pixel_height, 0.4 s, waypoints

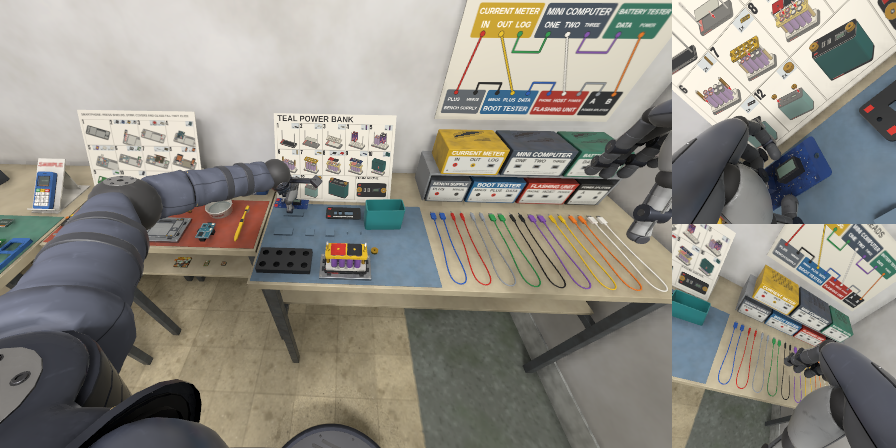R 316 181 223, 0 100 0, 34 0 94, 96, tips 15 -12 123, 21 106 124, 4 106 125, -13 107 122, -28 104 102. L -143 565 645, -7 100 1, -6 1 -100, 25, tips 16 -19 107, 17 -74 108, 6 -43 63, -10 -41 57, -22 -41 52. Base. Camera 621, 0 71 70, 100 0 0

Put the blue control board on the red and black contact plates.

R618194440 L305205106500500501485t500494499i501506498m500498499r499499499l500500500 B500500500
